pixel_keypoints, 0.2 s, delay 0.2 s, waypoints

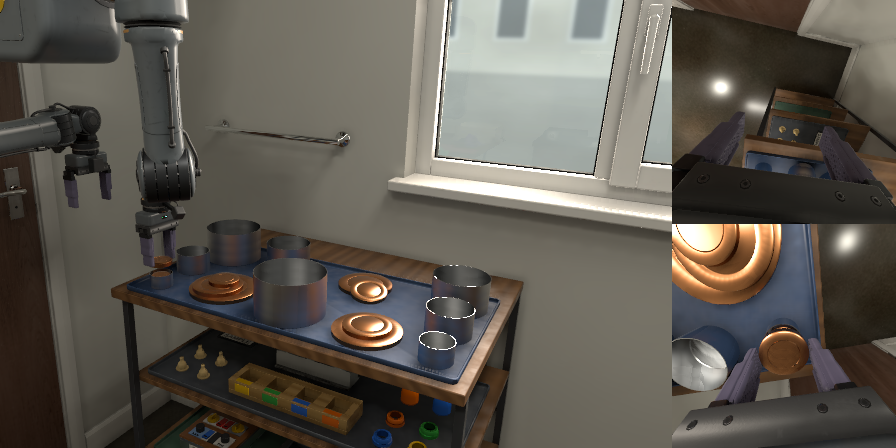R -439 82 1368, -3 96 29, -46 24 -85, 60. L -654 -67 1463, -3 96 29, 45 -25 86, 94. Base. Camera 576, 3 -96 -29

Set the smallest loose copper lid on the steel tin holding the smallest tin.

R329488495336549498316562503 L251394500272455500237468500 B500500500
